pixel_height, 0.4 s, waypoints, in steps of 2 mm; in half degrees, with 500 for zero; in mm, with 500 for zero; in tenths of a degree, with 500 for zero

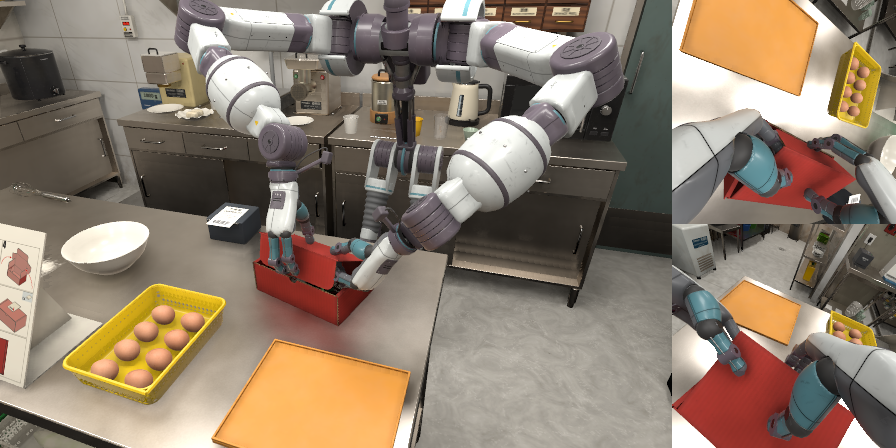R -94 537 831, 24 95 18, -38 26 -89, 76, tips 21 12 153, 30 110 154, 6 107 154. L -14 528 790, -65 23 73, 19 -88 44, 4, tips 20 -44 153, 29 -69 154, 6 -69 154. Base. Camera 1464, -1 49 87, 100 2 0

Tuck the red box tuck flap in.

R300252461502500499496t500501500i499496500m500497500 L334258467503500501504t500501500i500498500m500497499 B500500500
